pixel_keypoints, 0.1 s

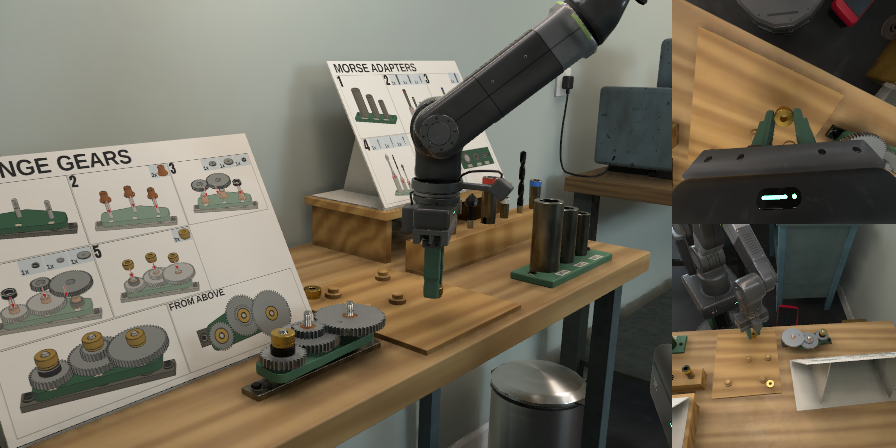R 137 86 977, -1 97 23, -26 23 -94, 27. Camera 365, 0 -97 -23

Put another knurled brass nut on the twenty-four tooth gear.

R582442471578565467579576477
